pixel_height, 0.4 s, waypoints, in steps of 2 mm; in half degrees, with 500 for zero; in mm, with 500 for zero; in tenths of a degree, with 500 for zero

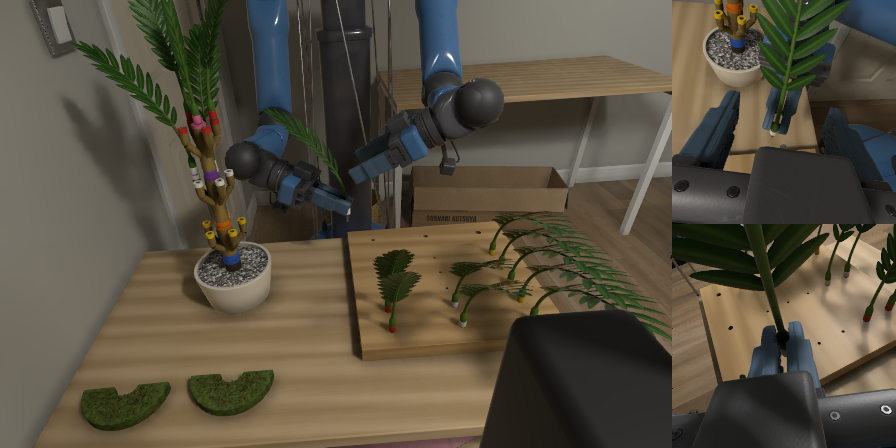R -6 405 689, 89 34 -30, -31 -1 -95, 10. L 28 317 683, -85 50 15, 17 0 98, 76. Base. Camera 1264, -3 55 84, 100 6 0

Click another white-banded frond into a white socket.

R343204429500500500490 L370136499502500511500 B500500500
